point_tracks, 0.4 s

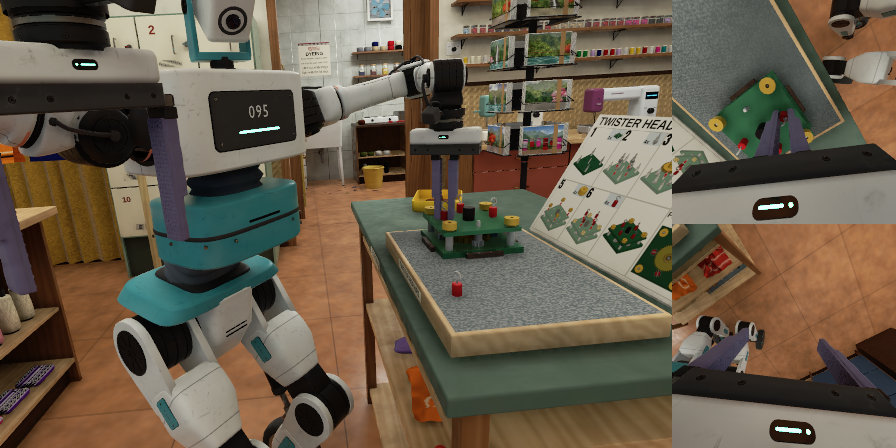R -201 22 382, 6 96 28, -57 26 -78, 128. L 218 -23 865, 6 96 28, -92 -6 39, 14. Base. Camera 333, -6 -96 -28
0: (78.2, 107.8, 0.349)
1: (179.5, 225.6, 0.440)
2: (12.1, 277.6, 0.324)
10: (444.4, 151.4, 0.831)
11: (434.9, 211.1, 0.871)
12: (452.4, 212.0, 0.858)
base: (0.000, 0.000, 0.000)

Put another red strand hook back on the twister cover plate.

0: (77.7, 107.6, 0.349)
1: (179.2, 225.4, 0.440)
2: (11.6, 277.4, 0.324)
10: (444.5, 149.9, 0.830)
11: (429.9, 209.6, 0.874)
12: (458.1, 210.8, 0.852)
